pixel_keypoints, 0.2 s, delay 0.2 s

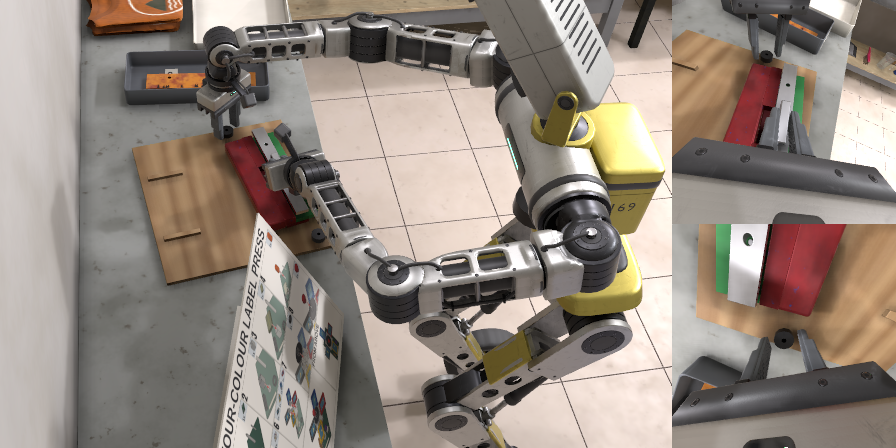R -227 -202 1824, -5 64 77, -60 59 -54, 39. L -111 -120 1726, -36 -20 91, 91 -28 30, 14. Base. Camera 1314, 5 -64 -77

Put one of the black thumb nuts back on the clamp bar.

R388295505400349505381371505 L463429506450412505436417507 B500500500
